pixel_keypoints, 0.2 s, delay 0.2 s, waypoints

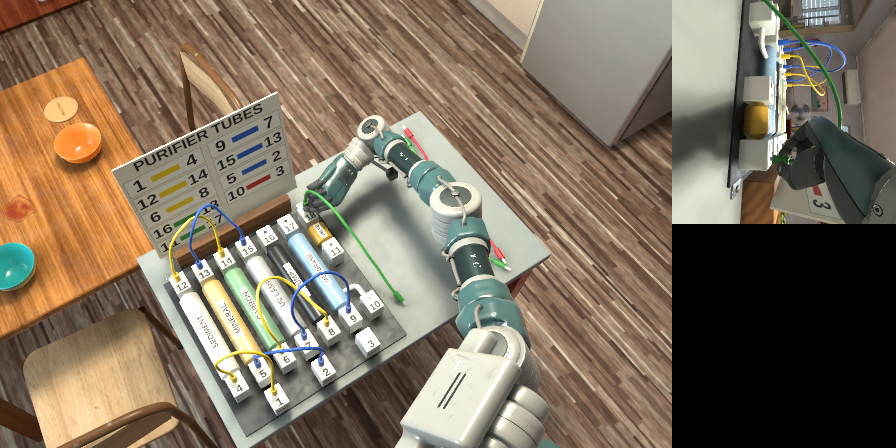R -63 -47 1434, -78 35 52, -13 72 -68, 0, tips 11 39 122, 16 60 125, 7 45 63, -10 43 56, -22 42 50. Base. Camera 2092, -1 -50 -87

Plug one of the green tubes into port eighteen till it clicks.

R513443512474468512473477512t507521491i505476489m500500500r500500500l500500500 B500500500
